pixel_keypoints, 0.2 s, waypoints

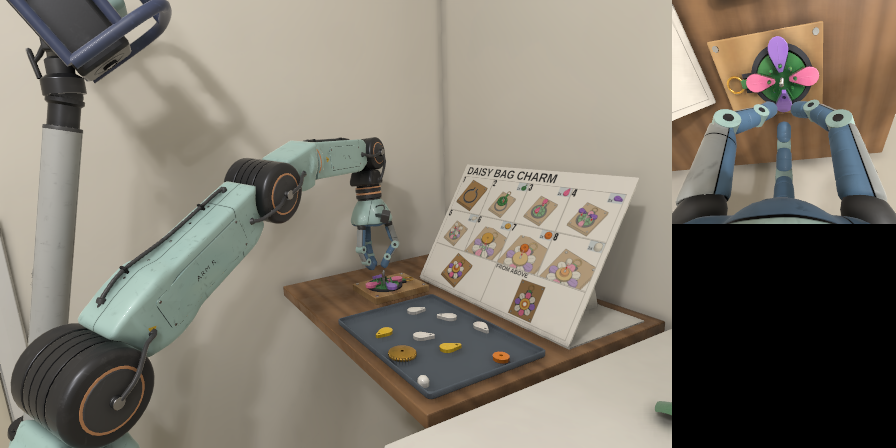R 94 90 1077, 12 99 12, -96 8 25, 19, tips 0 -18 147, 16 9 146, -15 9 146. Base. Camera 390, -7 -97 -22

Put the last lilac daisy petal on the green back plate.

R530482517548556504530559505t500500499i500500500m500500500 B500500500
